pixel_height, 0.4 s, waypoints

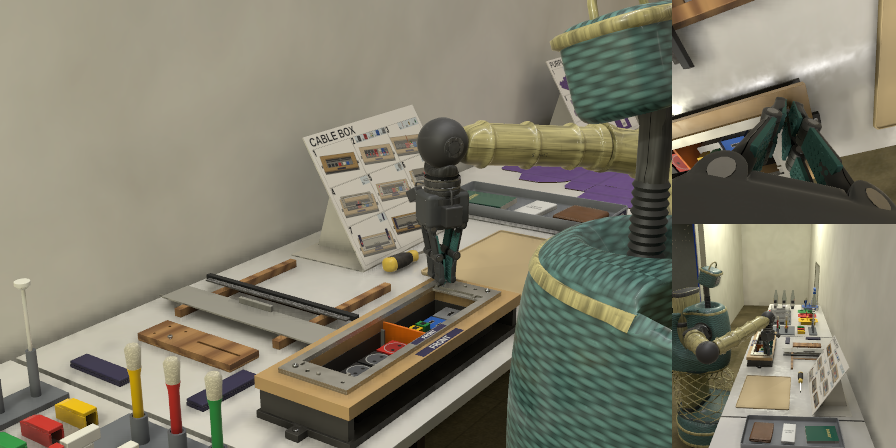R 175 603 1622, 1 100 0, 94 0 33, 7. Base. Camera 698, -1 30 95, 100 2 0

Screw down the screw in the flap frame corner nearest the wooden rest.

R445270094500596499493 B500500500
